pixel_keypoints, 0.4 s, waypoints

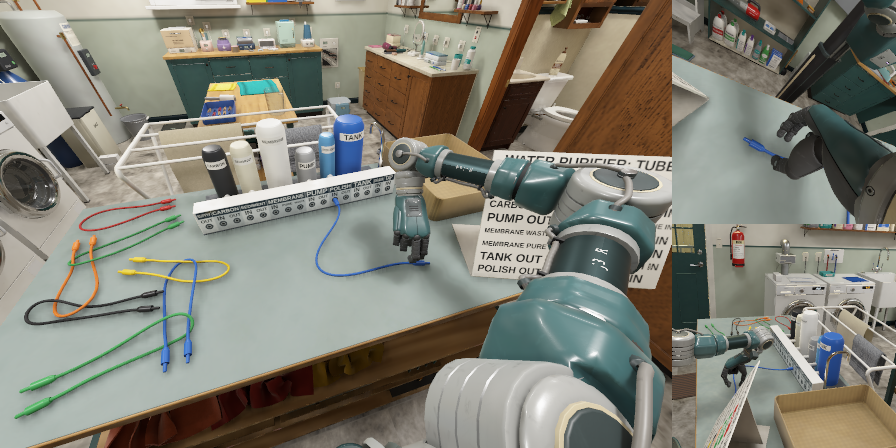R 187 61 603, 6 73 68, -2 69 -73, 30, tips 15 25 124, 24 69 126, 7 70 125, -10 40 66, -22 40 59. Base. Head -36 43. Camera 1379, 0 -73 -68

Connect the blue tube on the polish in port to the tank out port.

R592497544582540530585557547t500509499i500492500m499494500r500500499l500500500 B500500500 E500500
